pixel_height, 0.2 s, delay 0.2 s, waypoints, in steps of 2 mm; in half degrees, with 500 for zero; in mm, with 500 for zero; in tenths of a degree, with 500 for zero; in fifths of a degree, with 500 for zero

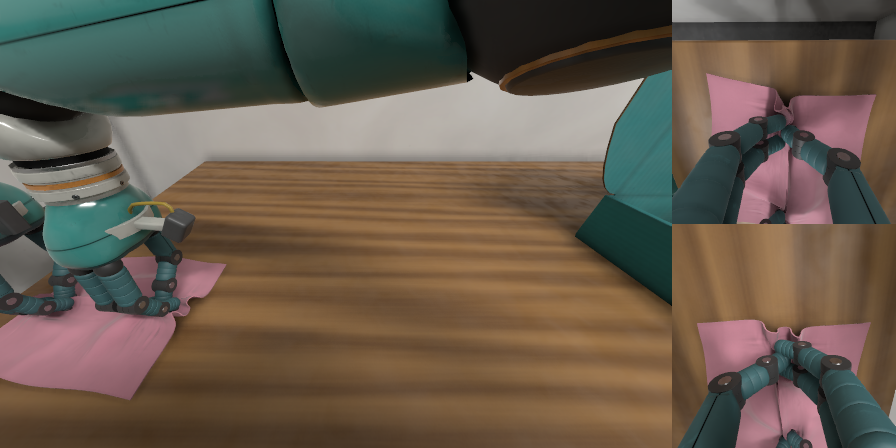R -213 234 170, -1 100 -3, -6 -3 -100, 0, tips 0 -2 143, 12 -1 145, -12 -2 146. L -351 235 178, 0 100 -2, 5 2 100, 0, tips 0 6 146, 12 -6 147, -12 -5 147. Base. Head 0 35. Camera 1055, 0 57 82, 100 0 0

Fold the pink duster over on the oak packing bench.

R154292418500500500500t500519488i500483490m500483489 L050289416500500500501t500474484i500519490m500522488 B500500500 E497499
